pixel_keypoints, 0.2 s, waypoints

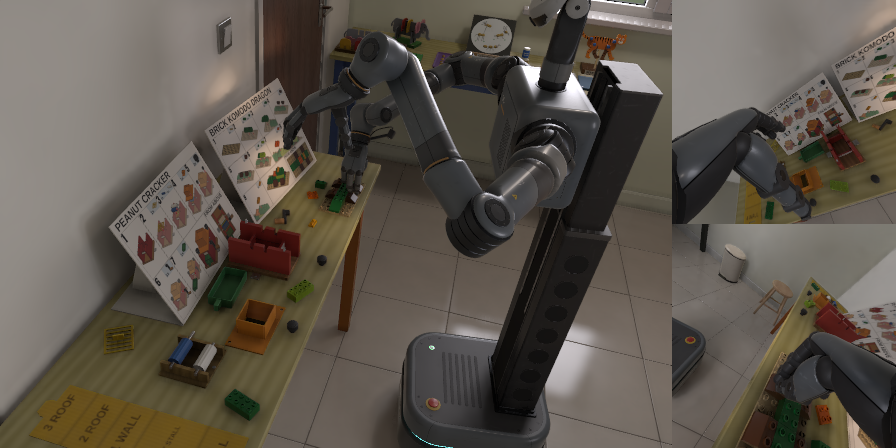R 58 -107 1733, -7 80 59, -29 55 -78, 0, tips 16 43 123, 24 51 125, 6 47 123, -14 42 57. L -34 -171 1170, -7 80 59, 99 12 -5, 96, tips 17 13 122, 29 -106 123, 6 -107 125, -18 -107 121. Camera 977, 7 -81 -59

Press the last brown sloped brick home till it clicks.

R521400505518450505516455505t503520491i499488495m500493496r500501499 L485291501511379500455369501
